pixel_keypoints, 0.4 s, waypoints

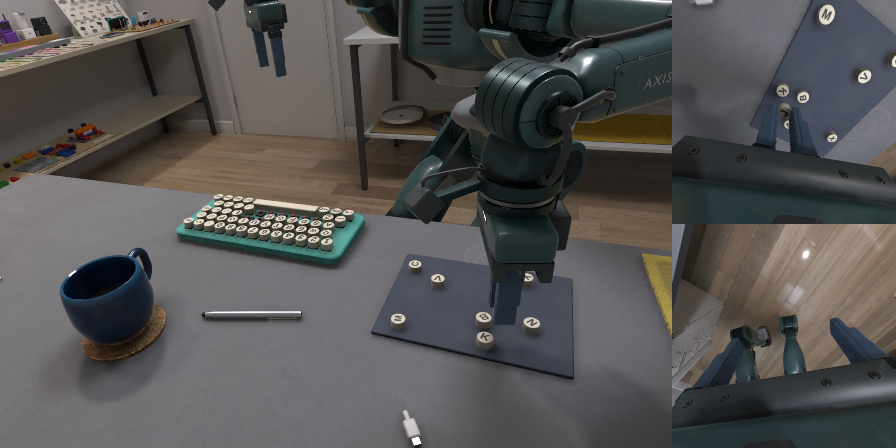R -135 -333 950, 10 85 52, -41 -44 80, 110. L 170 82 463, 10 85 52, 13 -53 84, 15. Base. Camera 385, -10 -85 -52

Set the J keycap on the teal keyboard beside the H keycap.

R424168500 L540396700546525659545538692 B500500500
